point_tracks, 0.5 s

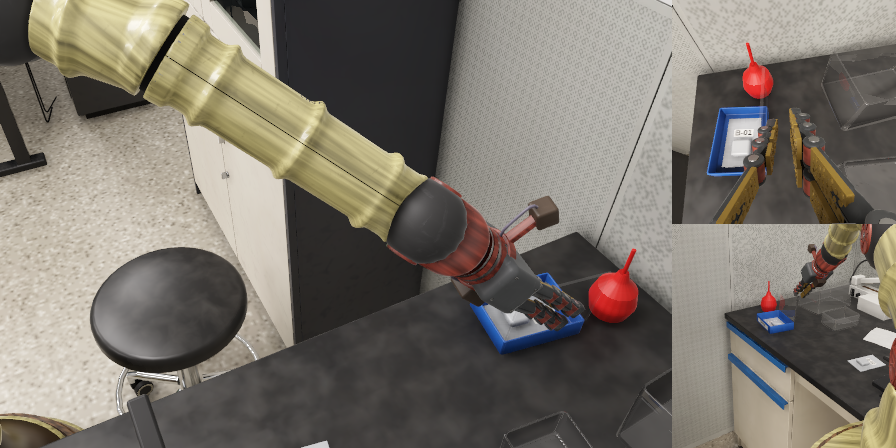R 273 100 794, 68 37 63, 31 64 -71, 15. Camera 747, 0 -74 -68
0: (505.9, 272.6, 0.718)
1: (547.8, 294.0, 0.806)
2: (563.2, 314.4, 0.782)

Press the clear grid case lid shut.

0: (477.9, 238.0, 0.787)
1: (518.8, 261.2, 0.876)
2: (532.2, 279.1, 0.851)
